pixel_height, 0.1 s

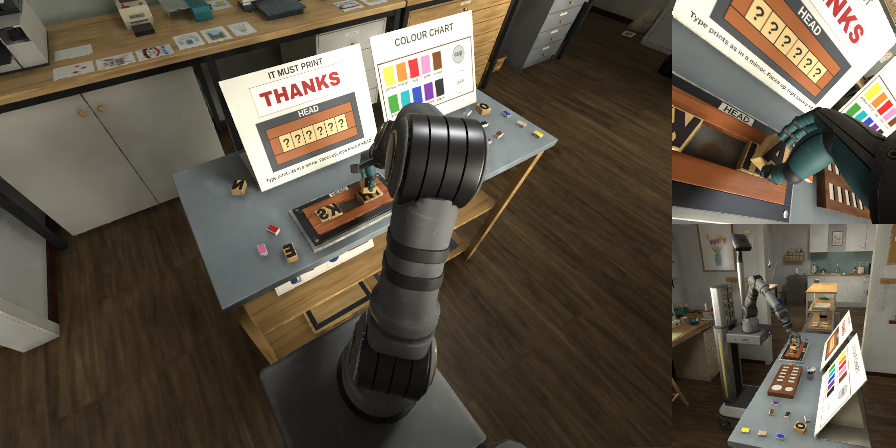R 85 585 579, 3 100 -9, -21 9 97, 38, tips 13 11 105, 18 63 105, 3 62 105. Base. Camera 665, 0 80 60, 100 0 0

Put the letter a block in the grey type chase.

R355188072497468500485t500506500i500496499m500498500 B500500500
